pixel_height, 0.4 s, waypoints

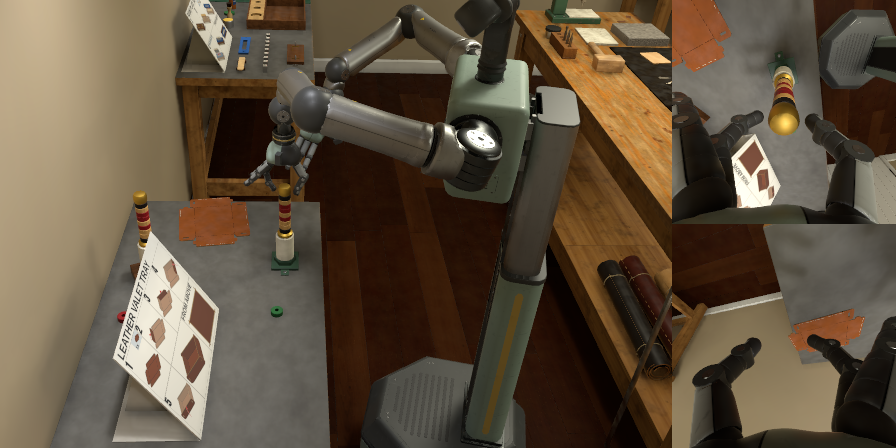R -77 1108 1891, -41 91 5, -12 0 -99, 53, tips 0 -36 145, 23 103 129, 0 35 146, -23 101 131. L -103 1029 1582, 0 100 -1, 96 0 -27, 48, tips 0 34 144, 23 -101 131, 0 -32 146, -23 -101 131. Base. Camera 1291, 2 59 81, 100 -4 0

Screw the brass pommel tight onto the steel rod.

R298155184500500500501t500500500i500500500m500500500r500503498 L283187262500502500488t500494500i500498498m500507500r500497497 B500500500
